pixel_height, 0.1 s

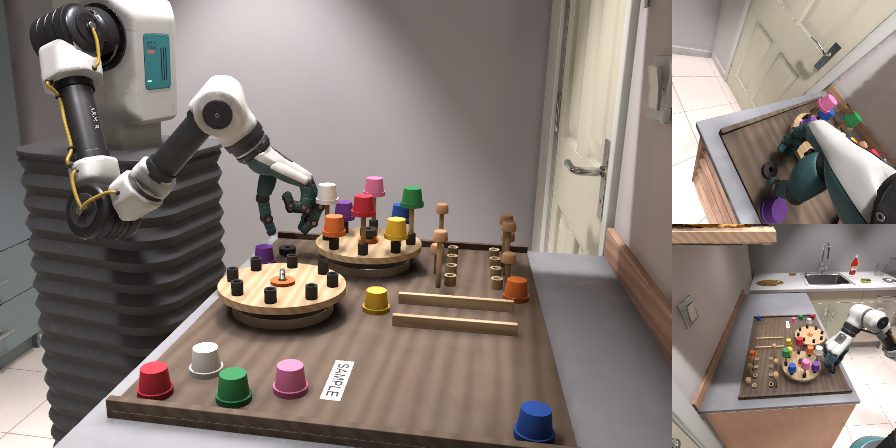R -77 290 1055, 0 100 0, 95 0 32, 38, tips 15 20 124, 23 73 125, 6 74 125, -10 40 66, -21 39 59. Base. Camera 350, 0 26 96, 100 0 0

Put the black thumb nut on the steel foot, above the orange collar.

R286229053500499500501t500500500i500500500m500500500r500500500l500500500 B500500500
